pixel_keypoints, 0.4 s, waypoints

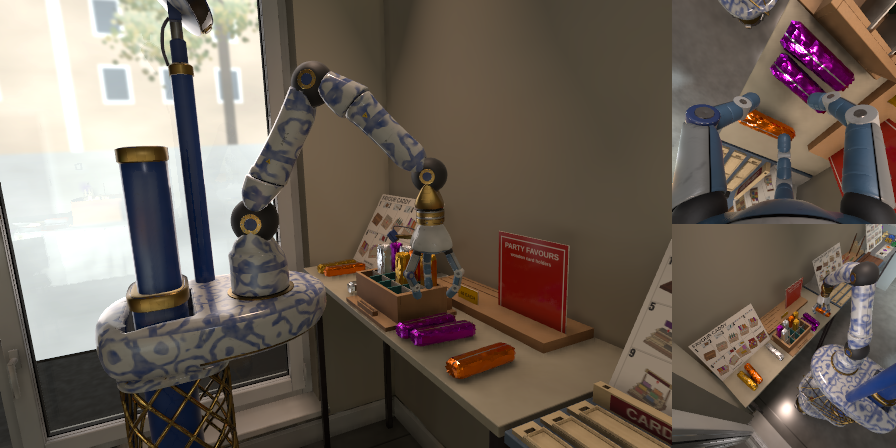R 213 144 891, 7 98 18, 89 -14 44, 62, tips 0 -39 147, 34 19 146, -34 20 147. Base. Camera 449, -5 -98 -18

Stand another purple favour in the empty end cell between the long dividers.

R578572518564655517594641520t500500500i500500500m500500501 B500500500
